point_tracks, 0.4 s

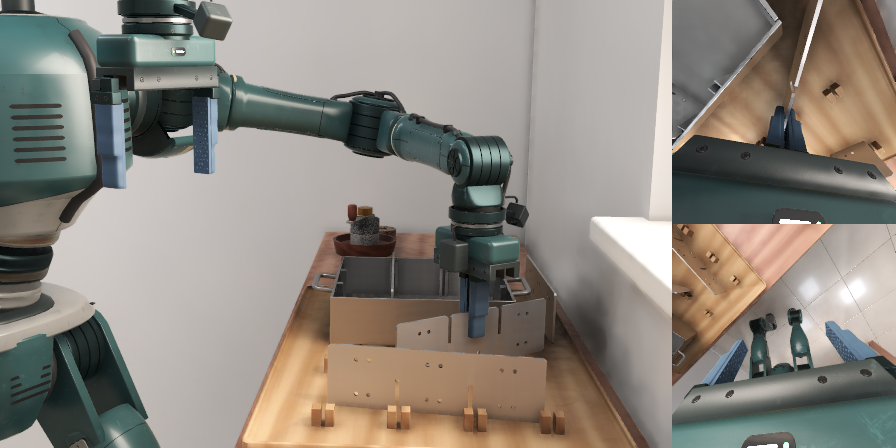R -163 -53 839, -1 98 19, -53 16 -83, 110. L 172 129 1127, 0 98 19, 51 16 -85, 3. Base. Camera 397, 0 -98 -19
0: (156.9, 35.4, 0.816)
1: (206.4, 159.7, 0.893)
2: (109.3, 174.2, 0.785)
10: (475.4, 231.8, 1.104)
11: (478.0, 327.7, 1.117)
12: (466.5, 323.0, 1.137)
base: (0.000, 0.000, 0.000)

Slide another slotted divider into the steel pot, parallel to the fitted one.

10: (475.7, 222.2, 1.102)
11: (477.6, 318.2, 1.116)
12: (467.5, 314.2, 1.133)
